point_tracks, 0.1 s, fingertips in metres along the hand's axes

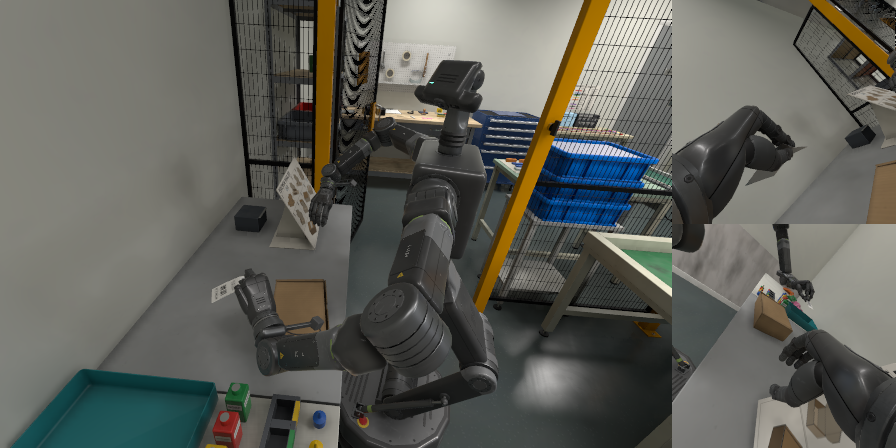R -51 -6 1204, -13 98 14, -19 12 -97, 40, tips 15 19 125, 21 74 125, 4 74 125, -12 75 122, -28 77 109. L -212 150 764, -48 -3 88, 17 98 13, 0, tips 14 -40 124, 23 -49 125, 6 -52 125, -10 -43 56, -22 -42 51. Base. Camera 1523, 5 -87 -49
0: (326.0, 191.7, 1.186)
1: (324.0, 220.7, 1.233)
2: (320.5, 222.4, 1.175)
3 thumb: (0.015, 0.019, 0.125)
4 index: (0.021, 0.074, 0.125)
5 middle: (0.004, 0.074, 0.125)
6 ring: (-0.012, 0.075, 0.122)
7 little: (-0.028, 0.077, 0.109)
10: (264.7, 292.8, 0.659)
11: (252.6, 285.5, 0.766)
12: (250.9, 278.0, 0.763)
13 thumb: (0.014, -0.040, 0.124)
14 index: (0.023, -0.049, 0.125)
15 middle: (0.006, -0.052, 0.125)
16 ring: (-0.010, -0.043, 0.056)
17 little: (-0.022, -0.042, 0.051)
base: (0.000, 0.000, 0.000)

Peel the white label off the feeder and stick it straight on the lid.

0: (326.0, 191.7, 1.187)
1: (323.9, 220.7, 1.233)
2: (320.4, 222.3, 1.175)
3 thumb: (0.015, 0.020, 0.125)
4 index: (0.021, 0.073, 0.126)
6 ring: (-0.013, 0.075, 0.122)
10: (264.6, 292.5, 0.660)
11: (252.5, 285.3, 0.766)
12: (250.9, 277.9, 0.764)
13 thumb: (0.017, -0.054, 0.119)
14 index: (0.022, -0.043, 0.123)
15 middle: (0.006, -0.046, 0.121)
16 ring: (-0.011, -0.043, 0.055)
17 little: (-0.021, -0.041, 0.052)
base: (-0.007, 0.006, 0.056)
